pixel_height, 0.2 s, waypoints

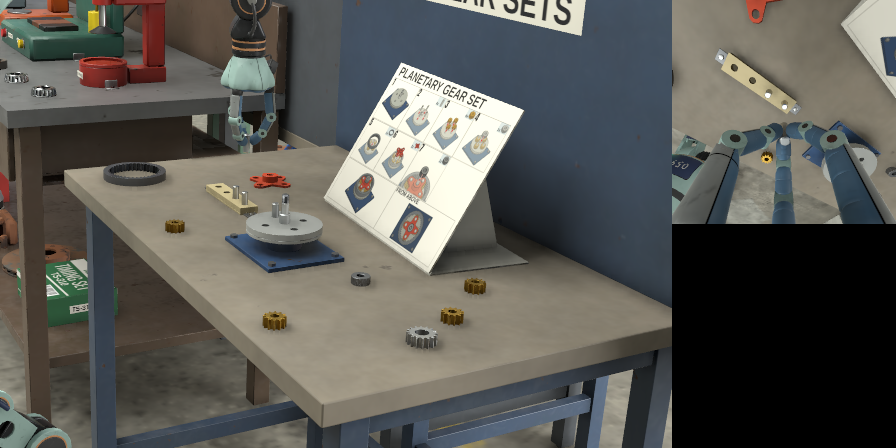R -139 478 1913, 0 100 1, 59 0 -81, 7, tips 0 -10 146, 10 6 146, -11 6 146. Base. Camera 619, 2 32 95, 100 -5 0

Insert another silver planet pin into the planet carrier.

R259142142499494500493t500508496i491495494m510495494
